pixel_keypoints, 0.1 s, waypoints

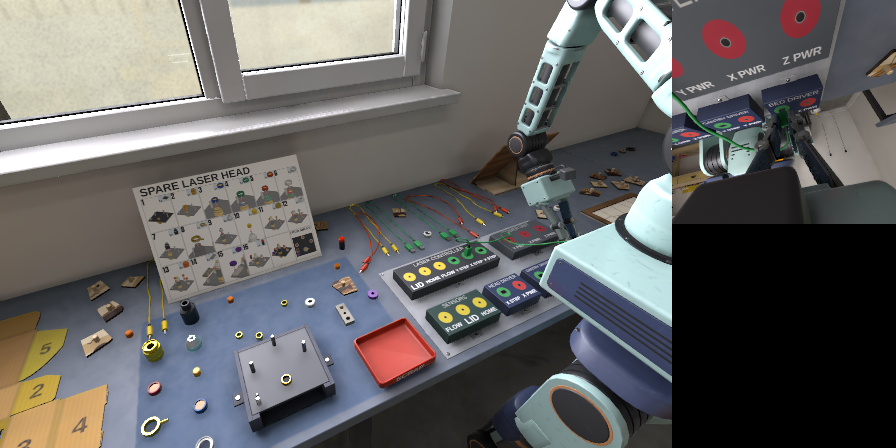R 576 53 804, 33 94 -13, 91 -28 30, 13. Base. Camera 587, -4 -82 -57

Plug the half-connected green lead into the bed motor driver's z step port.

R712468506730537507736534502 B500500500
